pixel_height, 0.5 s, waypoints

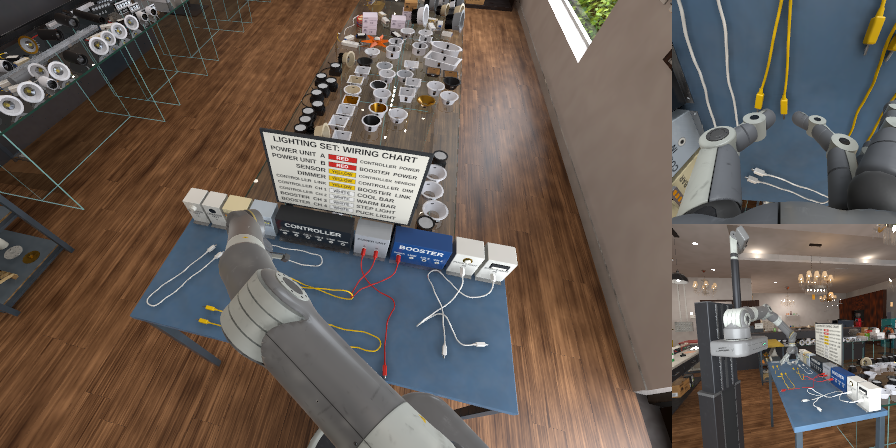R -240 906 457, -3 100 4, -21 3 -98, 22, tips 0 -24 176, 30 125 157, 0 21 178, -30 124 158. Base. Head 48 54. Camera 968, 0 81 59, 100 0 0

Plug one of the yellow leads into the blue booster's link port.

R266277022500494500501t500500500i500500500m500500500r500502499
